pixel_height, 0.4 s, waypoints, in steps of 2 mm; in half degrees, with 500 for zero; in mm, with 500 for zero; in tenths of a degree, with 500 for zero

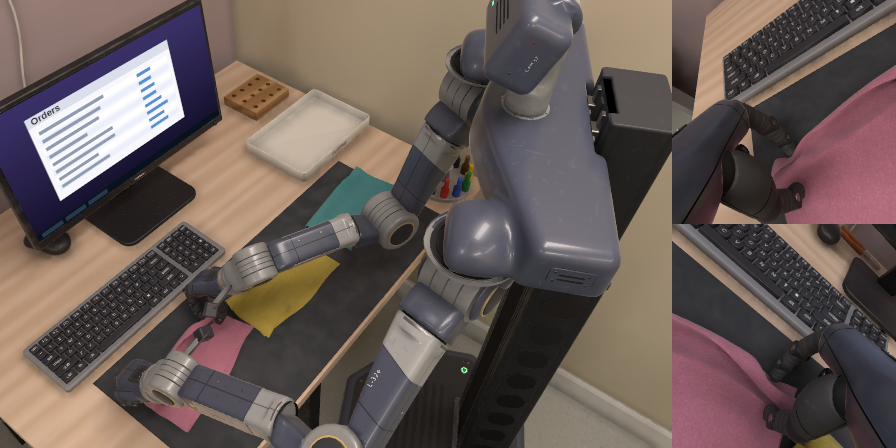R -217 1106 728, 0 100 -6, -87 2 49, 36, tips 15 26 124, 24 63 126, 7 90 125, -10 40 66, -21 39 60. L -299 1106 548, 3 100 4, 88 -1 -48, 41, tips 15 -24 124, 24 -64 126, 7 -96 125, -10 -40 66, -21 -39 59. Base. Camera 1843, 3 74 67, 100 -4 0

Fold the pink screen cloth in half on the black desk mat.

R212316368500500499491t500504500i500491499m500500501r500500499l501500500 L157397366500500499493t500496500i500510499m499498500r500500500l500500500 B500500500
